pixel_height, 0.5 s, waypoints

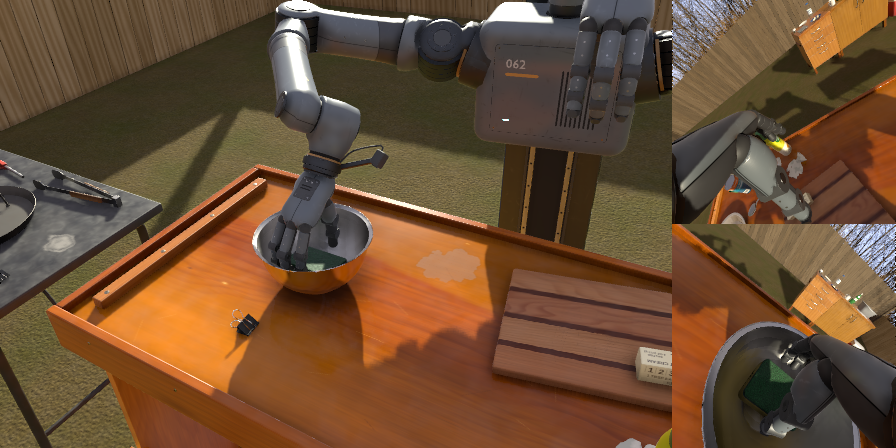R -80 611 819, 0 100 0, -59 0 -81, 83, tips 17 -3 123, 28 96 124, 6 97 124, -17 96 121. L 269 276 656, 0 100 0, 41 0 91, 96, tips 17 13 122, 29 -106 123, 6 -107 125, -18 -107 121. Camera 670, -4 56 83, 100 7 0

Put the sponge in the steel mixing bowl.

R314198161500500500499t500500500i500500500m500500500r500501500 L591085394
